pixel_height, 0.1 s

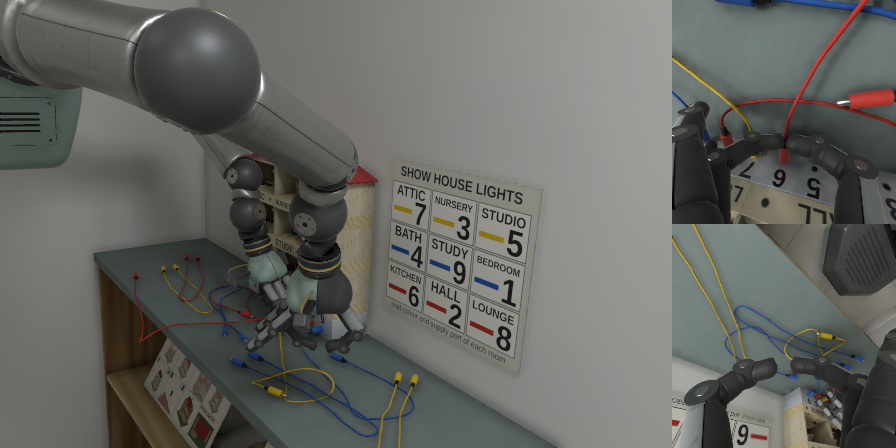R -6 410 834, 4 97 26, -98 0 18, 12, tips 0 -16 129, 23 101 130, 0 14 131, -23 101 131. L -100 526 1225, 31 95 -7, -52 23 82, 1, tips 0 11 128, 23 -83 143, 0 -7 130, -23 -82 143. Base. Camera 542, 1 25 97, 100 -4 0

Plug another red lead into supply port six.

R321349131500500500501t500500500i500501499m500500500r500501499 L284313018501500499499t500496498i500504502m500505497r500503501 B500500500
